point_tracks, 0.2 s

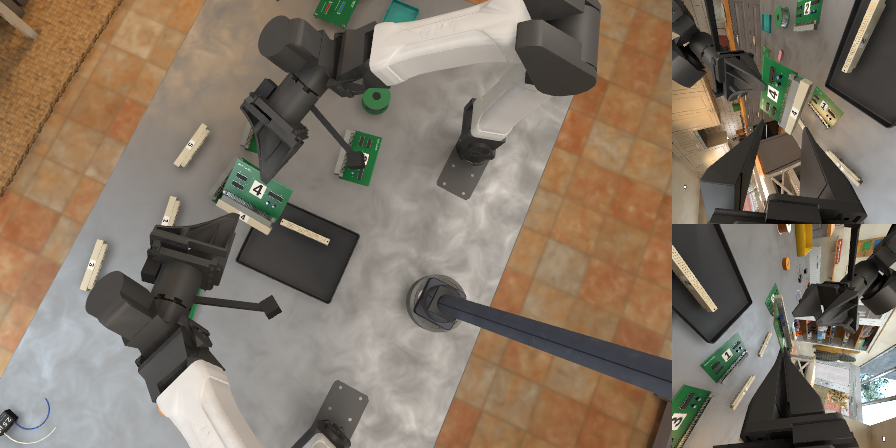R -105 -74 727, -65 70 29, -16 24 -96, 1. L -158 8 709, 15 -80 58, -29 52 80, 50. Camera 866, 0 -15 -99
0: (316.7, 116.1, 0.692)
1: (269.2, 174.5, 0.737)
2: (265.2, 176.4, 0.717)
10: (206.1, 299.1, 0.640)
11: (228.3, 239.5, 0.737)
12: (233.4, 215.7, 0.681)

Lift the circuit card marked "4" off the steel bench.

0: (318.4, 115.0, 0.705)
1: (268.7, 174.1, 0.734)
2: (265.6, 174.4, 0.715)
10: (201.3, 305.0, 0.640)
11: (226.3, 239.0, 0.729)
12: (228.1, 217.8, 0.664)
